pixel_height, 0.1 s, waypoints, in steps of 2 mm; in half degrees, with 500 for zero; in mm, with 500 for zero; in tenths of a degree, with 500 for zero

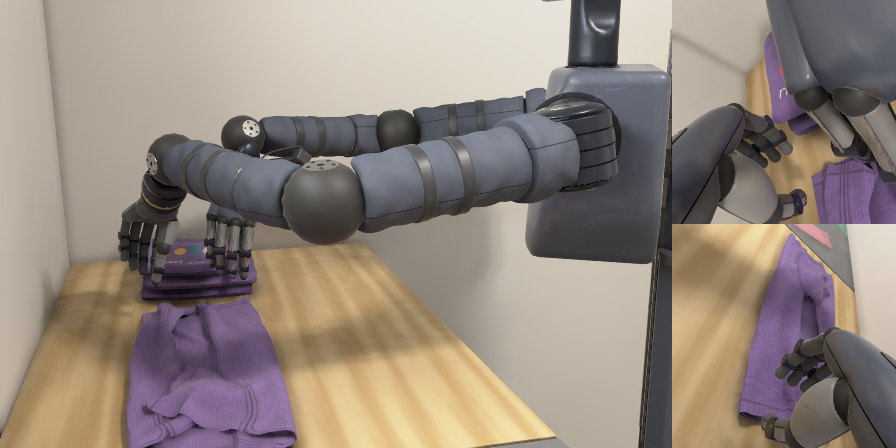R -158 352 1195, -9 100 -2, 3 -1 -100, 37, tips 15 21 124, 21 73 125, 4 73 125, -13 73 121, -28 75 109. L -292 349 1166, -20 98 -4, 37 4 -93, 37, tips 15 -21 124, 21 -73 125, 4 -73 125, -13 -74 122, -28 -76 109. Base. Camera 1226, 0 23 97, 100 2 0

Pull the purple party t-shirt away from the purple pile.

R241265437500500500499t500500500i500500500m500500500r500500500l500500500 L153269439500500500501t500500500i500501500m500500500r500500500l500500500 B500500504
